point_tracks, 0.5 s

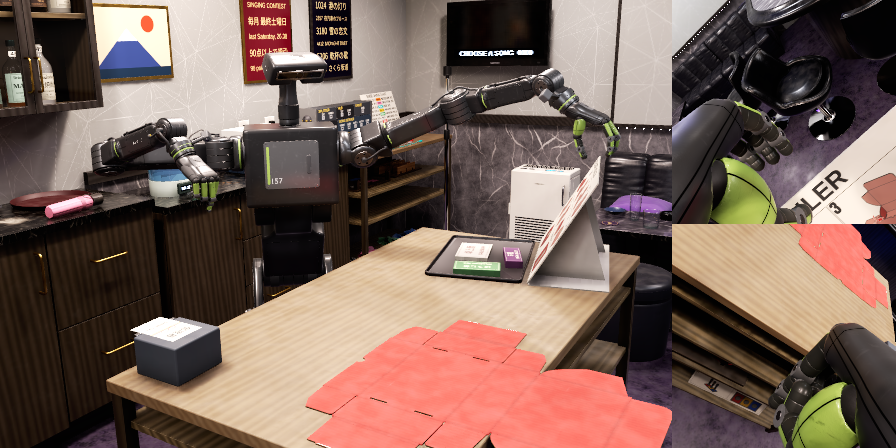R -332 -43 1807, 2 97 25, 78 14 -61, 0, tips 21 44 81, 17 48 125, 6 43 74, -10 40 66, -23 39 60. L 672 -184 1803, 18 97 16, -83 6 56, 46, tips 15 -17 124, 21 -77 126, 4 -77 126, -12 -78 122, -28 -79 110. Base. Camera 592, -3 -97 -25
0: (203.4, 160.5, 1.777)
1: (204.0, 205.9, 1.813)
2: (209.1, 206.9, 1.801)
3: (0.021, 0.044, 0.081)
4: (0.017, 0.048, 0.125)
5: (0.006, 0.043, 0.074)
6: (-0.010, 0.040, 0.066)
7: (-0.023, 0.039, 0.060)
10: (589.8, 105.5, 1.783)
11: (582.1, 153.3, 1.821)
12: (608.5, 150.4, 1.785)
13: (0.015, -0.017, 0.124)
14: (0.021, -0.077, 0.126)
15: (0.004, -0.077, 0.126)
16: (-0.012, -0.078, 0.122)
17: (-0.028, -0.079, 0.110)
base: (0.000, 0.000, 0.000)

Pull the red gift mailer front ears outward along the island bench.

0: (195.6, 165.9, 1.733)
1: (198.0, 212.6, 1.768)
2: (202.6, 213.5, 1.754)
3: (0.021, 0.044, 0.080)
4: (0.017, 0.048, 0.124)
10: (564.4, 108.0, 1.791)
11: (548.4, 156.6, 1.844)
12: (592.6, 151.9, 1.770)
13: (0.016, 0.011, 0.123)
14: (0.021, -0.103, 0.125)
15: (0.004, -0.106, 0.125)
16: (-0.013, -0.107, 0.122)
17: (-0.028, -0.104, 0.103)
